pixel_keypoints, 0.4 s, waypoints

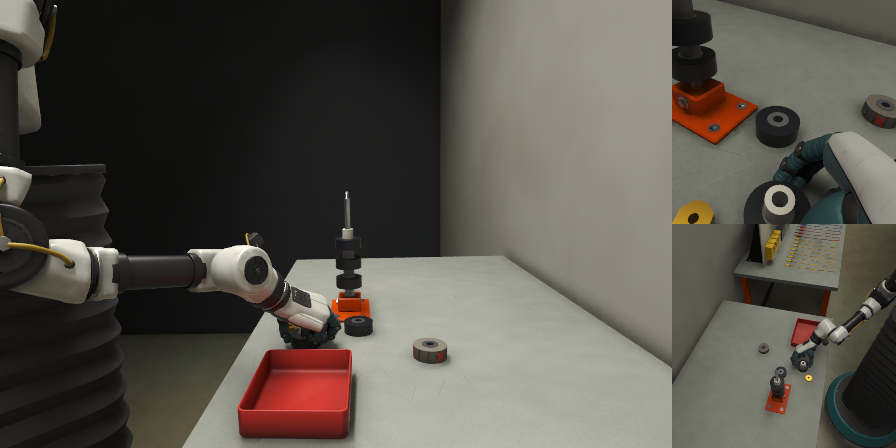R -56 210 832, -6 79 62, 99 -6 16, 52, tips 15 12 124, 24 78 125, 7 79 125, -9 40 59, -21 40 54. Base. Camera 344, -3 -99 -14

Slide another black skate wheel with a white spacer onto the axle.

R471547492455619495484615492t501515498i499492499m500492499r500501498l500501498 B500500500
